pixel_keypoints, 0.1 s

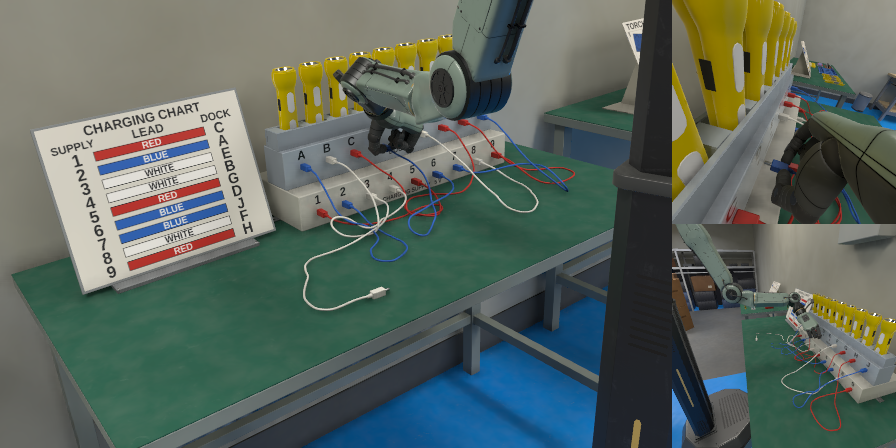R 117 -162 1552, -14 69 71, 87 -26 43, 1, tips 22 41 129, 25 68 131, 8 54 76, -13 52 67. Base. Camera 599, -7 -91 -40

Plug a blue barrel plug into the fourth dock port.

R561326502547393501551391500t503521489i503480487m500499501r500500500 B500500500
